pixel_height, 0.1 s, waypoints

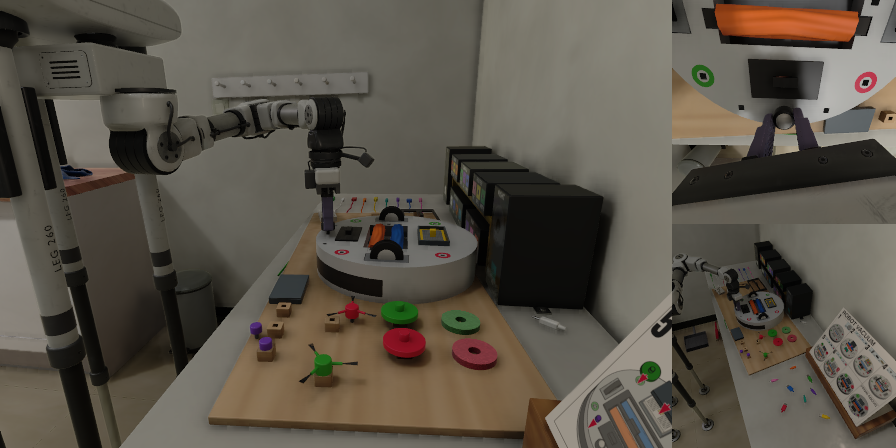R -23 230 779, 0 100 0, 9 0 -100, 27. Base. Camera 339, -1 29 96, 100 2 0

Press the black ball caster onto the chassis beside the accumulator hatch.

R327222108500500500473 B500500500
